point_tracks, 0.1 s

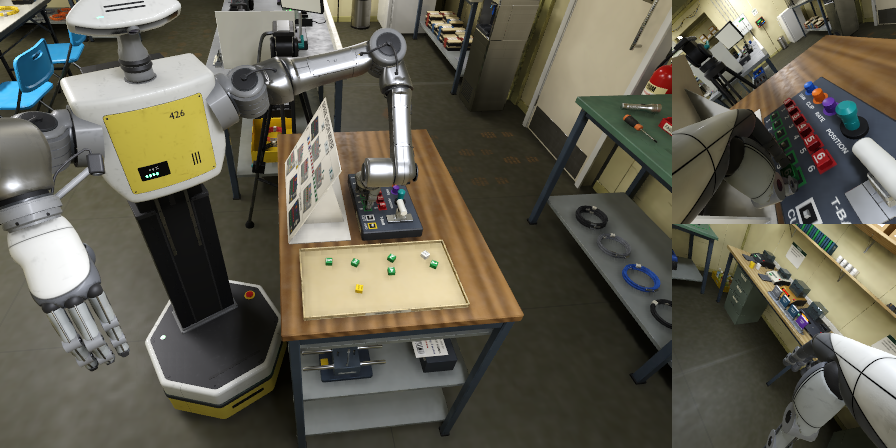R -314 124 548, -3 72 69, 57 58 -58, 104, tips 9 -10 133, 25 112 135, 7 113 135, -11 113 131. L 102 -71 1288, -3 70 72, 15 71 -69, 6, tips 16 -34 134, 17 -63 136, 7 -49 67, -12 -47 60. Base. Camera 899, 3 -72 -69
0: (64.0, 255.5, 0.465)
1: (92.0, 284.4, 0.584)
2: (113.5, 350.2, 0.512)
3: (0.009, -0.010, 0.133)
4: (0.025, 0.112, 0.135)
5: (0.007, 0.113, 0.135)
6: (-0.011, 0.113, 0.131)
10: (370.6, 170.6, 1.202)
11: (367.9, 203.4, 1.279)
12: (366.3, 197.9, 1.297)
13: (0.016, -0.034, 0.134)
14: (0.017, -0.063, 0.136)
15: (0.007, -0.049, 0.067)
16: (-0.012, -0.047, 0.060)
base: (0.000, 0.000, 0.000)

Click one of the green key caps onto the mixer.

0: (63.9, 255.2, 0.465)
1: (92.0, 284.1, 0.584)
2: (113.4, 349.9, 0.512)
10: (370.6, 171.4, 1.204)
11: (367.8, 203.4, 1.283)
12: (366.5, 199.2, 1.297)
13: (0.020, -0.071, 0.118)
14: (0.025, -0.027, 0.117)
